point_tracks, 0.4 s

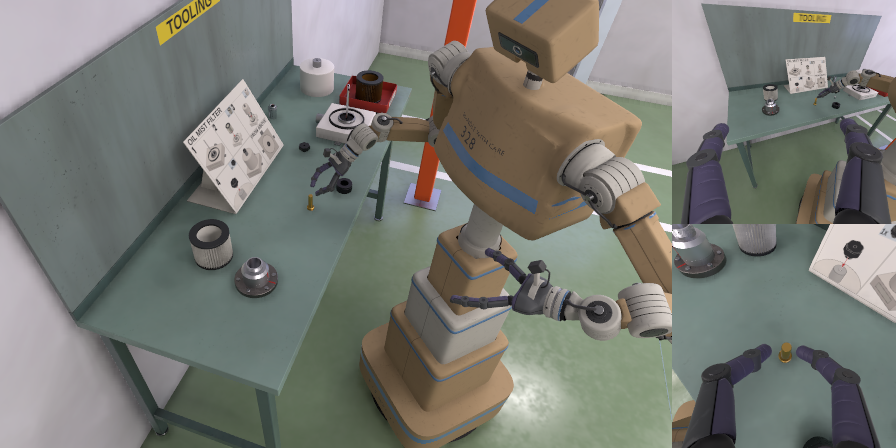R -66 -122 1648, -67 67 30, -38 -67 64, 28, tips 0 -23 146, 0 22 146. L 284 106 995, -76 -25 61, 62 -59 53, 126, tips 0 75 146, 0 -74 147. Base. Camera 2032, 3 -70 -71
0: (339.4, 161.5, 1.612)
1: (317.9, 191.2, 1.632)
2: (312.9, 182.4, 1.663)
3: (0.000, -0.023, 0.146)
4: (0.000, 0.022, 0.146)
10: (533.0, 294.7, 0.922)
11: (490.2, 252.6, 1.033)
12: (456.7, 298.7, 0.956)
13: (0.000, 0.075, 0.146)
14: (0.000, -0.074, 0.147)
base: (0.000, 0.000, 0.000)

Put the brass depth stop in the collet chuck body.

0: (337.0, 165.8, 1.627)
1: (315.8, 195.2, 1.648)
2: (310.8, 186.5, 1.678)
4: (0.000, 0.022, 0.147)
10: (533.1, 294.7, 0.922)
11: (490.2, 252.6, 1.033)
12: (456.8, 298.7, 0.956)
